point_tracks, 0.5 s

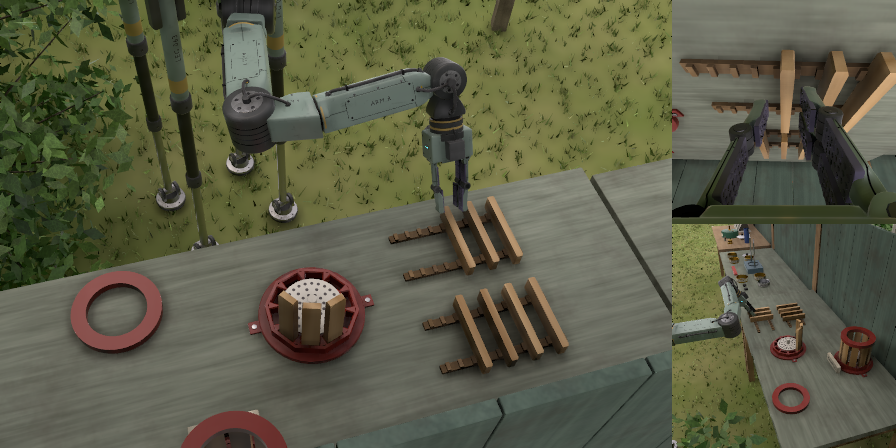R 225 -45 1486, 10 91 40, 96 -20 22, 30. Base. Camera 2058, 5 -57 -82
0: (446.1, 142.1, 1.439)
1: (437.2, 202.7, 1.481)
2: (460.6, 197.7, 1.491)
base: (0.000, 0.000, 0.000)

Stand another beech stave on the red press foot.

0: (446.2, 143.2, 1.443)
1: (437.7, 203.4, 1.486)
2: (461.2, 198.4, 1.496)
